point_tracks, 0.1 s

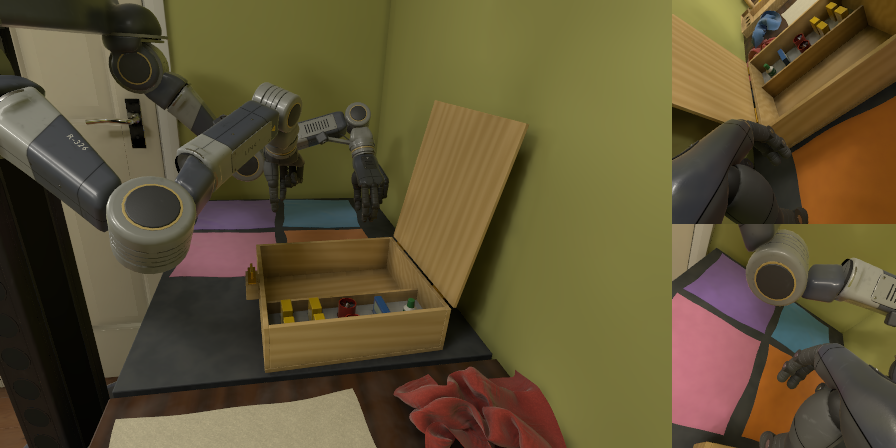R -128 -53 833, -6 92 40, -1 -40 92, 56, tips 15 11 124, 24 82 125, 7 82 125, -10 41 66, -21 39 59. L 67 -33 968, -3 91 41, -30 -40 87, 56, tips 14 -11 125, 24 -82 125, 6 -82 126, -10 -40 66, -22 -39 60. Base. Camera 469, 5 -91 -40
0: (275.9, 143.5, 0.785)
1: (273.6, 204.8, 0.798)
2: (278.1, 192.9, 0.868)
3: (0.015, 0.011, 0.124)
4: (0.024, 0.082, 0.125)
5: (0.007, 0.082, 0.125)
6: (-0.010, 0.041, 0.066)
7: (-0.021, 0.039, 0.059)
10: (364.7, 163.6, 0.918)
11: (356.5, 204.4, 1.000)
12: (367.3, 215.7, 0.935)
13: (0.014, -0.011, 0.125)
14: (0.024, -0.082, 0.125)
15: (0.006, -0.082, 0.126)
16: (-0.010, -0.040, 0.066)
17: (-0.022, -0.039, 0.060)
base: (0.000, 0.000, 0.000)

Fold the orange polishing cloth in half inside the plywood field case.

0: (284.4, 146.0, 0.827)
1: (283.8, 204.2, 0.841)
2: (285.1, 192.7, 0.910)
7: (-0.022, 0.039, 0.059)
10: (366.7, 165.2, 0.930)
11: (358.7, 205.4, 1.013)
12: (367.7, 216.8, 0.946)
13: (0.015, -0.011, 0.125)
15: (0.006, -0.083, 0.125)
17: (-0.021, -0.039, 0.060)
